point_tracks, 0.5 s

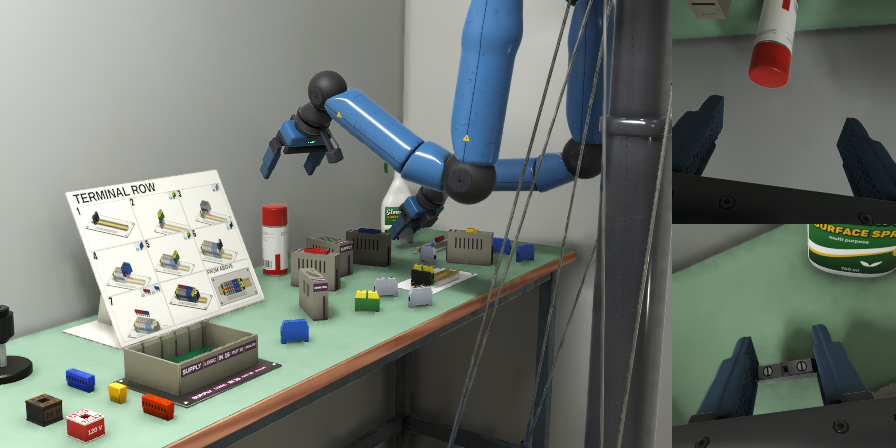R 165 19 2201, -44 59 68, 78 -12 61, 46. L -99 -115 1817, -37 62 69, -83 10 -54, 94. Base. Camera 490, 0 -98 -20
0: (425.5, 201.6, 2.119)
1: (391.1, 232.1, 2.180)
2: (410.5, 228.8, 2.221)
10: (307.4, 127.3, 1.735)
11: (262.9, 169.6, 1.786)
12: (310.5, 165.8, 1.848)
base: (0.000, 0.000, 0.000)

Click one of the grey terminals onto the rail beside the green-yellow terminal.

0: (446.0, 175.3, 2.135)
1: (419.3, 207.2, 2.213)
2: (439.0, 206.3, 2.234)
10: (307.5, 127.3, 1.735)
11: (262.9, 169.6, 1.786)
12: (310.5, 165.8, 1.848)
